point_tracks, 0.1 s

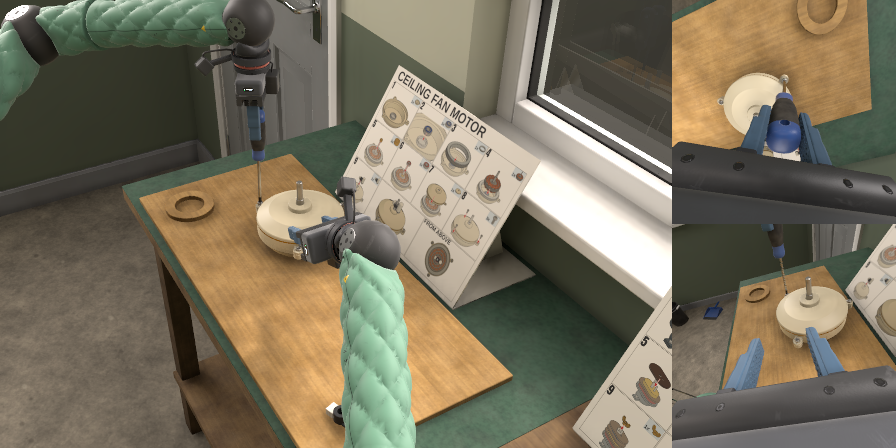R -42 7 1289, -43 -15 89, 88 -29 38, 52. L -147 -178 1430, 0 80 59, 5 -59 80, 32. Base. Camera 936, 0 -80 -60
0: (341.6, 239.2, 1.182)
1: (290.6, 233.3, 1.275)
2: (328.9, 220.9, 1.303)
10: (251.3, 67.2, 1.359)
11: (257.4, 120.2, 1.451)
12: (253.7, 134.0, 1.409)
base: (0.000, 0.000, 0.000)

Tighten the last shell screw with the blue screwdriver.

0: (341.8, 239.3, 1.182)
1: (290.7, 233.4, 1.275)
2: (329.0, 220.9, 1.303)
10: (251.5, 67.8, 1.360)
11: (257.1, 121.9, 1.449)
12: (254.2, 133.3, 1.414)
